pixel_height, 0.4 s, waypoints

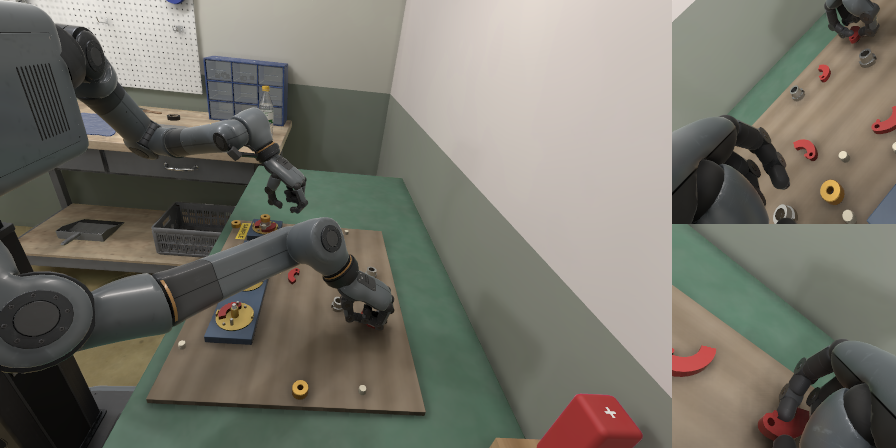R 108 487 458, 3 100 0, 100 -3 -4, 2, tips 17 32 107, 25 57 109, 6 44 67, -13 40 60. L -87 405 743, 0 100 0, -97 0 25, 12, tips 17 -26 107, 26 -66 109, 6 -44 74, -13 -41 66. Base. Camera 512, 5 51 86, 100 -10 0

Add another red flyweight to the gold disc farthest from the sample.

R309310065501428500498t500503499i500495498m500501496r500501498 L286208108500500500501t500500500i500501500m500500500r500500499 B500500500
